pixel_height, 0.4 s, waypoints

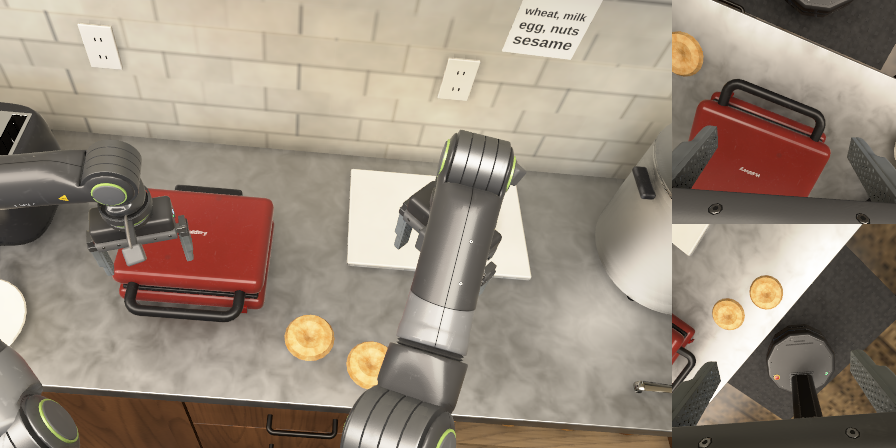R 183 671 410, 0 100 0, 67 0 -74, 110. L -231 801 486, 4 100 1, -97 4 -24, 110. Camera 1137, 6 81 58, 100 -8 0

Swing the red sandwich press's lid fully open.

R433267466500500500500 L166274253496438494500
